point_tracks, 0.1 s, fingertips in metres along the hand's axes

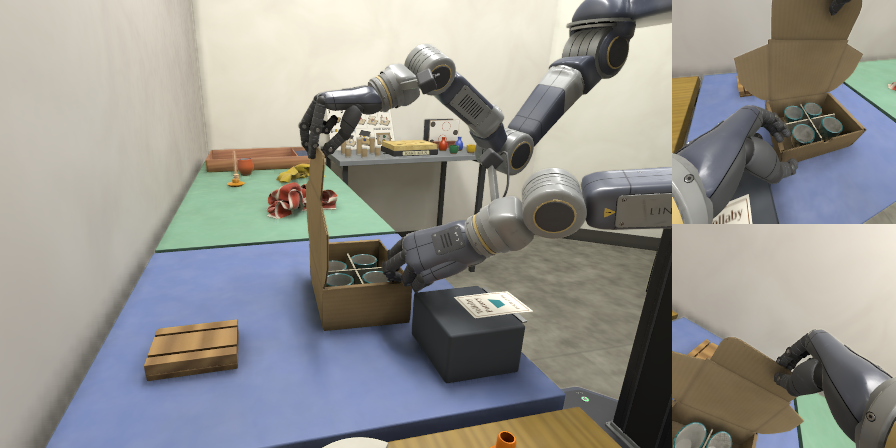R -34 -122 683, -46 87 21, -88 -39 -28, 0, tips 15 38 124, 25 51 126, 6 52 124, -10 40 63, -21 39 57. L 123 74 654, -11 52 85, 99 -4 15, 35, tips 15 -21 124, 23 -72 125, 6 -71 124, -10 -40 66, -22 -39 60. Base. Camera 374, -1 -95 -32
0: (348.1, 83.6, 0.658)
1: (320.3, 153.1, 0.686)
2: (309.7, 147.8, 0.680)
3 thumb: (0.015, 0.038, 0.124)
4 index: (0.025, 0.051, 0.126)
5 middle: (0.006, 0.052, 0.124)
6 ring: (-0.010, 0.040, 0.063)
7 little: (-0.021, 0.039, 0.057)
10: (435.4, 231.4, 0.553)
11: (428.0, 267.8, 0.659)
12: (395.0, 269.8, 0.650)
13 thumb: (0.015, -0.021, 0.124)
14 index: (0.023, -0.072, 0.125)
15 middle: (0.006, -0.071, 0.124)
16 ring: (-0.010, -0.040, 0.066)
17 little: (-0.022, -0.039, 0.060)
base: (0.000, 0.000, 0.000)

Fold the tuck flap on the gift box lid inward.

0: (361.5, 94.4, 0.667)
1: (324.9, 158.4, 0.691)
2: (315.3, 151.7, 0.685)
3 thumb: (0.018, 0.061, 0.115)
4 index: (0.021, 0.039, 0.120)
5 middle: (0.005, 0.045, 0.120)
6 ring: (-0.010, 0.040, 0.061)
7 little: (-0.020, 0.039, 0.055)
10: (434.8, 235.1, 0.554)
11: (428.9, 270.9, 0.660)
12: (394.8, 273.5, 0.651)
15 middle: (0.005, -0.075, 0.126)
17 little: (-0.021, -0.039, 0.060)
